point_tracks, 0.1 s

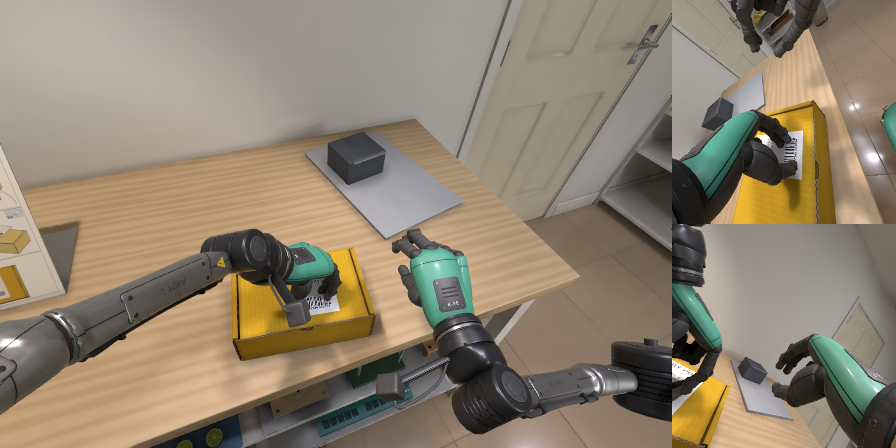R 105 55 538, -17 -16 97, -10 -98 -18, 20, tips 15 29 125, 24 64 125, 6 64 125, -10 41 65, -21 39 60. L -37 128 600, -3 68 73, -77 45 -45, 27, tips 16 -26 125, 24 -69 126, 6 -68 125, -10 -40 66, -22 -39 60. Base. Camera 614, 3 -70 -72
0: (438.6, 284.4, 0.422)
1: (403.4, 271.0, 0.542)
2: (401.8, 246.4, 0.535)
3: (0.015, 0.029, 0.125)
4: (0.024, 0.064, 0.125)
5: (0.006, 0.064, 0.125)
6: (-0.010, 0.041, 0.065)
7: (-0.021, 0.039, 0.060)
10: (312.4, 254.6, 0.512)
11: (302.7, 305.0, 0.589)
12: (324.5, 289.9, 0.611)
13: (0.016, -0.026, 0.125)
14: (0.024, -0.069, 0.126)
15: (0.006, -0.068, 0.125)
16: (-0.010, -0.040, 0.066)
17: (-0.022, -0.039, 0.060)
base: (0.000, 0.000, 0.000)

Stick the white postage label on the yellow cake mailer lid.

0: (438.2, 285.0, 0.421)
1: (403.1, 271.6, 0.541)
2: (401.5, 246.9, 0.534)
7: (-0.021, 0.039, 0.059)
10: (311.5, 258.0, 0.518)
11: (301.9, 308.4, 0.594)
12: (324.1, 293.0, 0.616)
13: (0.015, -0.026, 0.125)
14: (0.023, -0.068, 0.125)
15: (0.006, -0.070, 0.126)
17: (-0.021, -0.039, 0.060)
